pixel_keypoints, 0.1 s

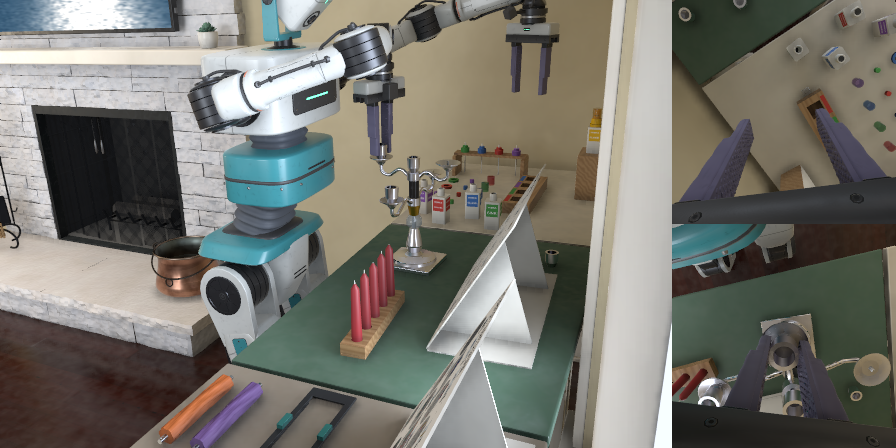R 107 -180 1564, 4 94 34, 73 -26 63, 29. L 507 -355 1713, 4 94 34, -65 -23 73, 70. Base. Camera 1426, -5 -94 -34

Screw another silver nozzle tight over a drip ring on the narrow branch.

R542312500536388507550386493 L693227500 B500500500
